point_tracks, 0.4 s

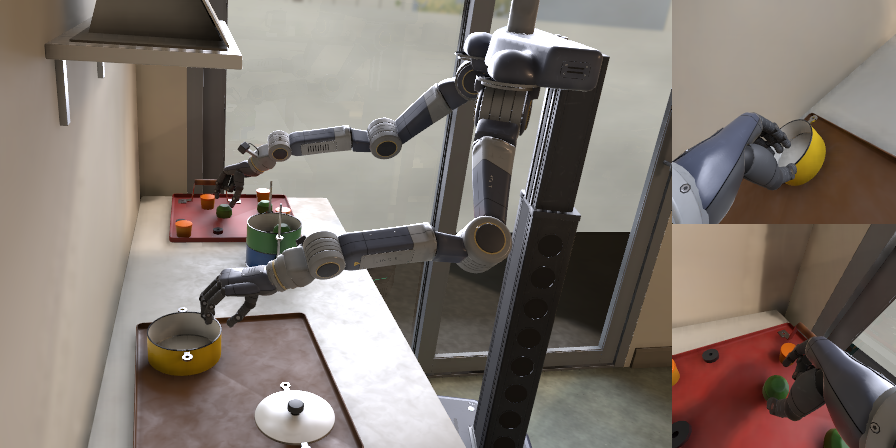R -329 -75 1846, -38 92 12, -73 -37 58, 36, tips 15 12 124, 15 81 126, 6 44 74, -10 40 66, -21 39 60. L -216 174 1179, -45 83 34, 89 41 17, 24, tips 15 -27 124, 21 -67 126, 4 -66 125, -13 -67 122, -28 -69 109. Base. Camera 706, 9 -92 -37
0: (238.4, 160.0, 1.831)
1: (229.8, 201.0, 1.830)
2: (218.1, 194.4, 1.862)
3: (0.015, 0.012, 0.124)
4: (0.015, 0.081, 0.126)
5: (0.006, 0.044, 0.074)
6: (-0.010, 0.040, 0.066)
7: (-0.021, 0.039, 0.060)
10: (246.3, 263.9, 1.139)
11: (231.7, 319.6, 1.183)
12: (210.0, 310.5, 1.175)
13: (0.015, -0.027, 0.124)
14: (0.021, -0.067, 0.126)
15: (0.004, -0.066, 0.125)
16: (-0.013, -0.067, 0.122)
17: (-0.028, -0.069, 0.109)
base: (0.000, 0.000, 0.000)

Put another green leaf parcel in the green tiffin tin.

0: (238.2, 170.4, 1.843)
1: (226.7, 209.6, 1.848)
2: (220.4, 205.8, 1.866)
3: (0.014, 0.024, 0.124)
4: (0.015, 0.069, 0.126)
5: (0.007, 0.043, 0.073)
7: (-0.021, 0.039, 0.059)
10: (246.2, 263.9, 1.139)
11: (231.6, 319.6, 1.183)
12: (210.0, 310.5, 1.175)
